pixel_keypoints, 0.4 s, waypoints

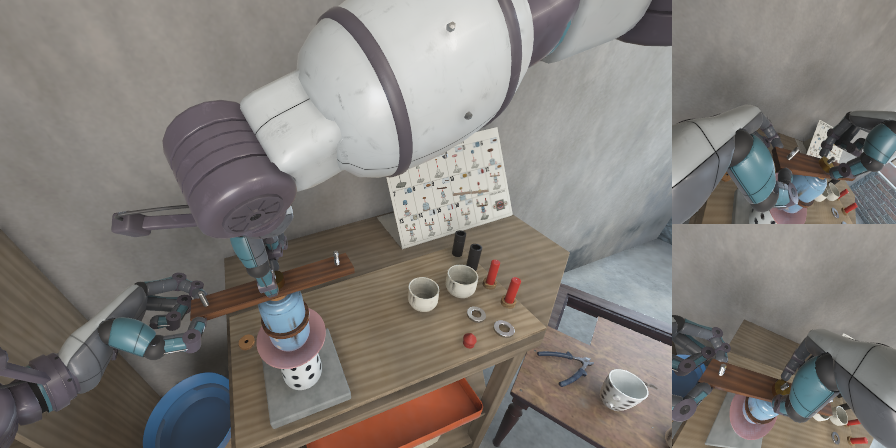R -98 76 465, 8 81 57, -10 -57 82, 16, tips 23 33 153, 23 83 155, 9 56 78. L -198 133 464, 91 5 42, 33 54 -78, 20, tips 25 -30 133, 26 -85 135, 9 -56 79. Camera 652, -10 -80 -59

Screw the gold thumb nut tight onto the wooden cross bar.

R416473498443582500429562497t500494500i499506500m500500504 L276637499371637512371619486t501491497i502511496m500500500
